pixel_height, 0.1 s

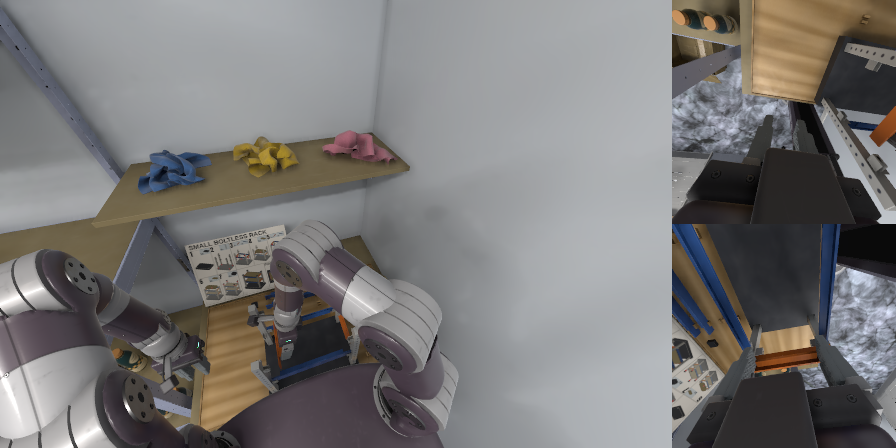R -164 753 258, -21 98 -8, 32 -1 -95, 85. L -376 715 166, 12 99 -13, 95 -7 32, 31. Base. Camera 987, 0 69 72, 100 0 0

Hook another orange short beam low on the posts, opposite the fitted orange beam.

R277343211500501501490 L197370271499500501500 B500500500
